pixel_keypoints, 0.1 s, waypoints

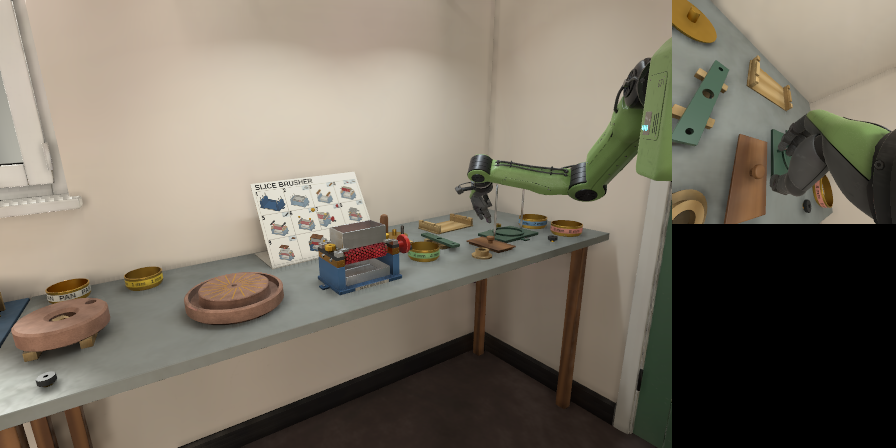R 517 -24 1312, 44 87 23, 4 -28 96, 38, tips 15 21 124, 23 74 126, 6 74 125, -10 40 66. Base. Camera 438, -5 -97 -25

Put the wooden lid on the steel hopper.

R638454511655503504649495512t500497500i500501500m500501500r500500500 B500500500
